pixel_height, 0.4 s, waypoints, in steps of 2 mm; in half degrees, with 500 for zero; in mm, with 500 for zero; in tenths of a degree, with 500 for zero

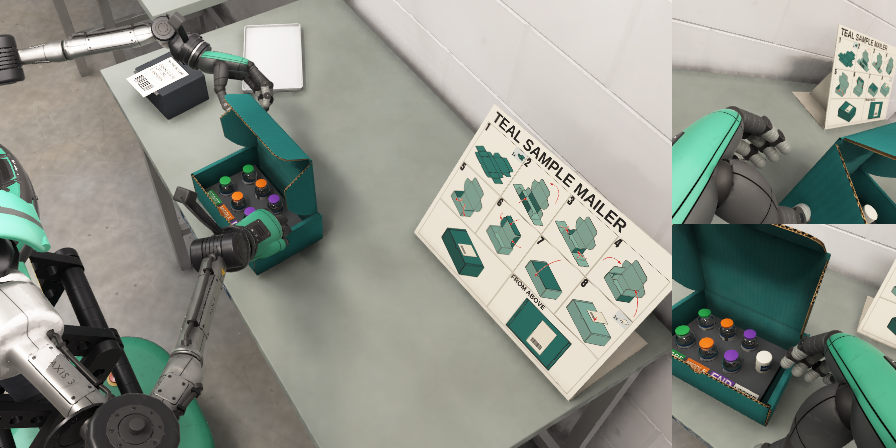R -161 995 732, -29 90 33, 73 -1 68, 78, tips 15 0 124, 21 93 125, 4 93 125, -12 94 122, -27 95 107. L -178 967 1033, 32 50 -81, -94 3 -35, 52, tips 15 -14 124, 21 -81 125, 4 -80 125, -13 -81 121, -28 -83 110. Base. Camera 1947, -1 79 61, 100 1 0

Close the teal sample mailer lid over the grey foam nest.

R279252481524494502499t500500500m500500500r500500500l500500500 L248106490500500500501t500500500i500499500m500500499r500500500l500501500 B500500500
